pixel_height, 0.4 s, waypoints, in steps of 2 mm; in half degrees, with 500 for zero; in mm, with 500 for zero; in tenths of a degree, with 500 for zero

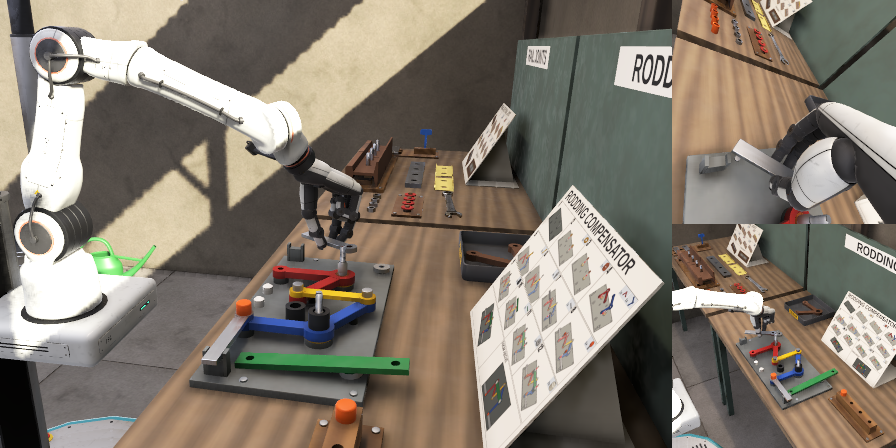R -8 401 1134, 6 100 0, 77 -4 64, 18, tips 21 46 176, 34 85 178, 9 86 177, -14 60 80, -31 59 72. Base. Camera 1341, 1 31 95, 100 -2 0

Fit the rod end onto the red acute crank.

R308236470501550503485t504530489i497484494m499487494r500500500l501500500
